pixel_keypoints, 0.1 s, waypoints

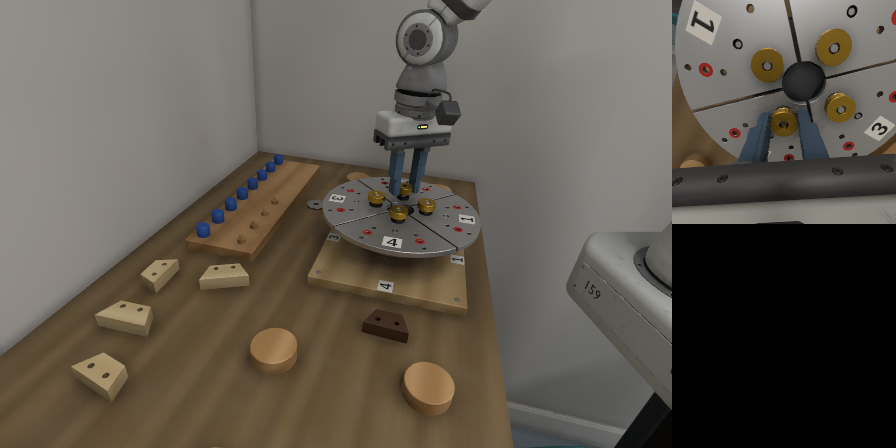R 114 -64 653, -5 86 51, -93 15 -34, 27. Base. Camera 388, 6 -86 -51

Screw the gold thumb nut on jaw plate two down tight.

R578333500573441489561441510 B499500500
